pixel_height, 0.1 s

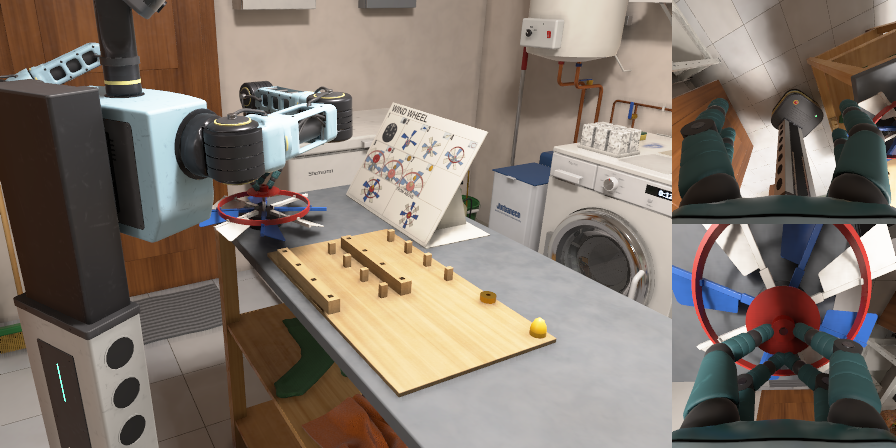R -192 447 1386, -1 100 -1, -89 -2 -46, 17, tips 18 -17 130, 19 16 131, -19 5 130, -19 -5 130. L -554 338 1486, 0 100 0, 100 0 4, 112, tips 19 66 131, 19 -66 131, -19 -66 131, -19 66 131. Base. Camera 553, 0 37 93, 100 0 0

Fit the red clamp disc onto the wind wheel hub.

R259185099500500500485t500521491i500466481m500471479r500528479 L125131216500500500500 B500500500
